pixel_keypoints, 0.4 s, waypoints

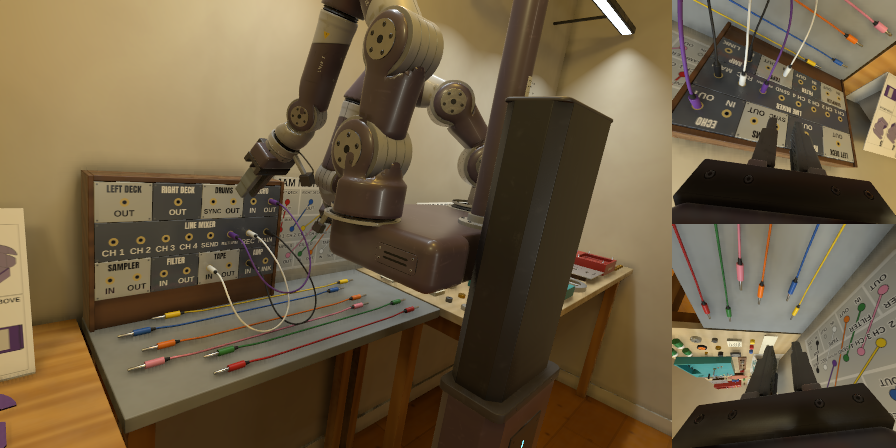R 24 34 1084, 16 65 74, -91 -19 36, 22. L -197 -77 843, -63 60 48, -53 11 -84, 21. Base. Camera 456, 12 -97 -21

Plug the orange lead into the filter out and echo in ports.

R503517553523563527513555539 L457392586421444571432442571 B500500500
